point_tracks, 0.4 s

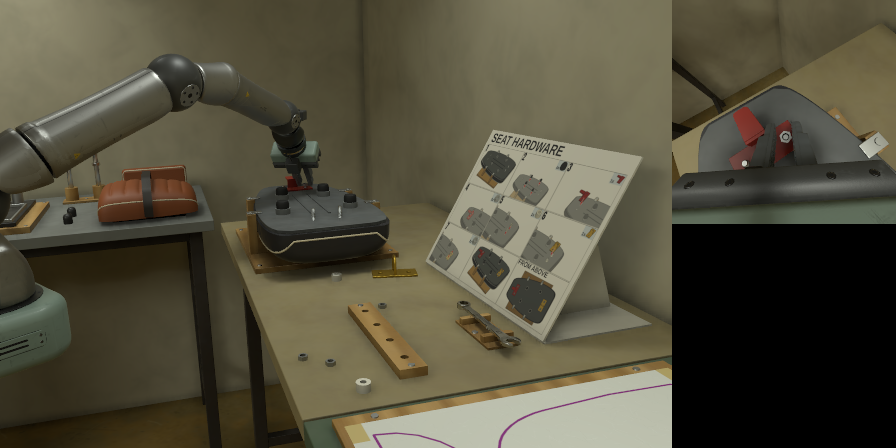R -79 -111 1648, 18 58 80, 97 1 -23, 18. Base. Camera 418, -4 -97 -25
0: (292.5, 147.1, 1.553)
1: (296.3, 178.9, 1.653)
2: (310.9, 178.9, 1.644)
base: (0.000, 0.000, 0.000)

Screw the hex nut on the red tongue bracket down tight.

0: (300.1, 147.2, 1.548)
1: (299.7, 178.9, 1.647)
2: (307.8, 178.6, 1.647)
